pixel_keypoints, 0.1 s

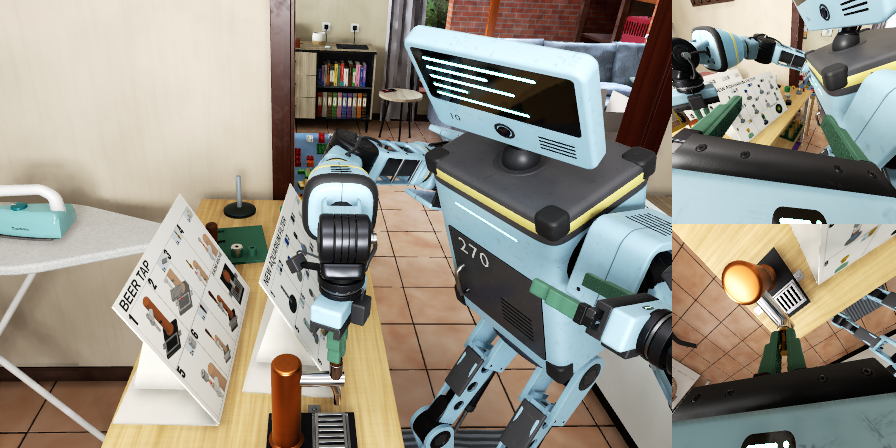R 1 202 825, -5 88 48, 39 -43 82, 9. L 324 86 727, -50 -37 78, 84 -1 54, 110. Base. Camera 783, 4 -88 -48

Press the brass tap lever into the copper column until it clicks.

R503596500493704488506674511 L812657500 B500500500
